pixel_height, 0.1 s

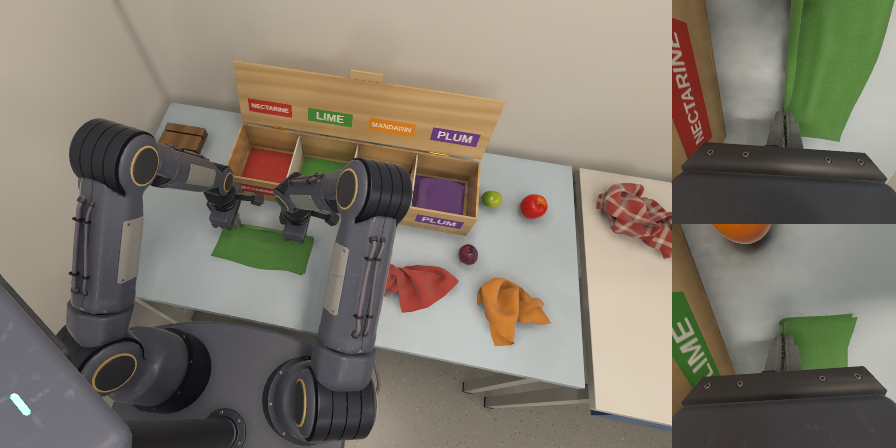R -91 982 437, 0 100 0, -20 0 -98, 3. L -270 982 473, 0 100 -1, -20 0 -98, 2. Base. Camera 1003, 0 90 43, 100 0 0

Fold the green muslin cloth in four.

R301233021501499500503 L235221021501500500502
